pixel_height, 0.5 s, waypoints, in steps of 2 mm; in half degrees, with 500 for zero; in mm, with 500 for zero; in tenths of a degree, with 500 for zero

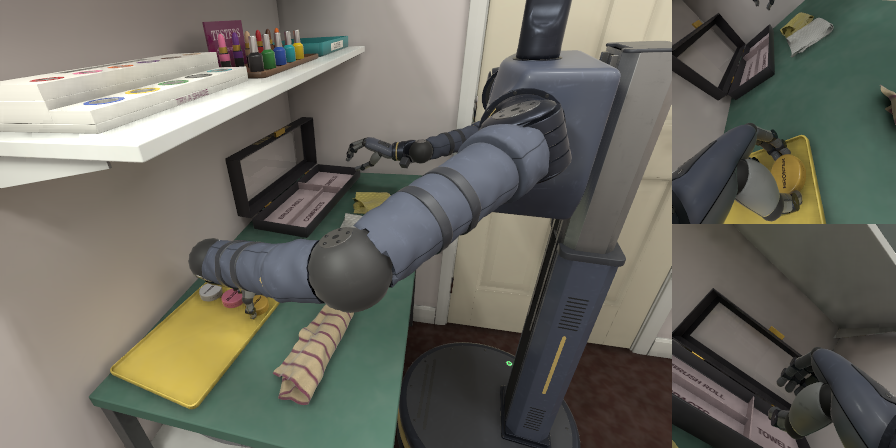R 36 425 1142, -72 65 26, -61 -76 22, 28, tips 15 25 124, 21 68 125, 4 68 125, -12 68 122, -27 71 109. L -208 541 603, 0 100 0, -10 0 -99, 46, tips 15 -16 124, 24 -76 125, 6 -77 125, -10 -40 60, -21 -39 54. Base. Camera 1021, -3 50 87, 100 6 0

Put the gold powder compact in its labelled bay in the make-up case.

R353162298500500500499t500501500i500500500m500500500r500500500l500501500 L255289255502500500485t501486498i499506499m500507498r500499497l500499497 B500500500
